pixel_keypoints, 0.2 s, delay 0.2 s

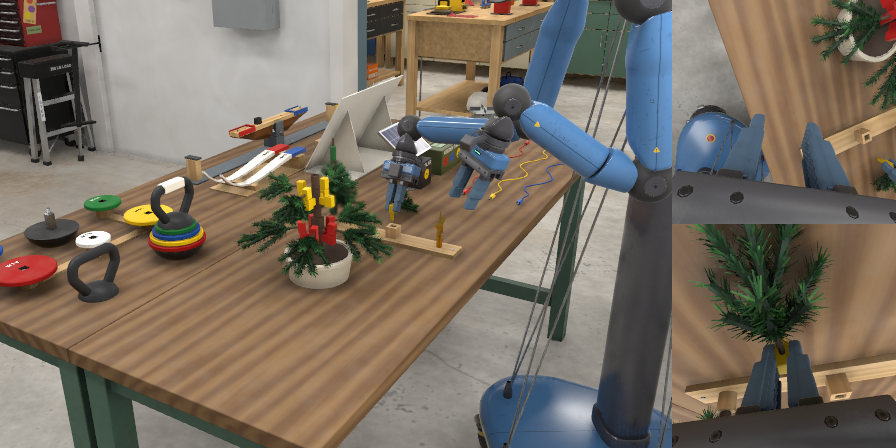R 157 -47 1970, -22 97 -1, 85 19 -49, 13. L 271 -56 1514, -36 84 42, -50 -55 67, 40. Base. Camera 763, -1 -92 -39

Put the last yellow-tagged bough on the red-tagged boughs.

R566405497552466496559469499 B500500500
